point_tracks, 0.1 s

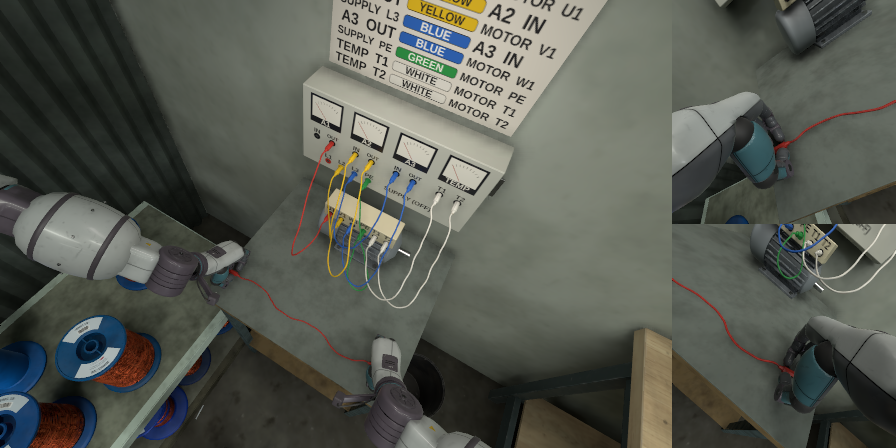R 97 357 826, -8 52 85, 29 -80 52, 5, tips 24 40 133, 26 76 135, 8 54 93. L -288 140 925, -8 53 85, -48 72 -49, 4, tips 24 -40 133, 26 -76 135, 9 -54 93. Base. Camera 879, 8 -53 -85
0: (382.8, 355.8, 0.724)
1: (372.1, 369.0, 0.819)
2: (374.3, 358.9, 0.832)
3: (0.024, 0.040, 0.133)
4: (0.026, 0.076, 0.135)
5: (0.008, 0.054, 0.093)
10: (224.7, 253.6, 0.823)
11: (230.8, 275.9, 0.919)
12: (236.3, 269.0, 0.931)
13: (0.024, -0.040, 0.133)
14: (0.026, -0.076, 0.135)
15: (0.009, -0.054, 0.093)
base: (0.000, 0.000, 0.000)

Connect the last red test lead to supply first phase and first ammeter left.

0: (383.2, 355.7, 0.726)
1: (372.7, 368.0, 0.823)
2: (374.5, 359.9, 0.833)
3: (0.024, 0.044, 0.133)
4: (0.027, 0.071, 0.135)
10: (225.4, 253.4, 0.826)
11: (231.6, 275.3, 0.922)
12: (236.1, 269.7, 0.932)
13: (0.024, -0.044, 0.133)
14: (0.026, -0.071, 0.136)
15: (0.009, -0.055, 0.093)
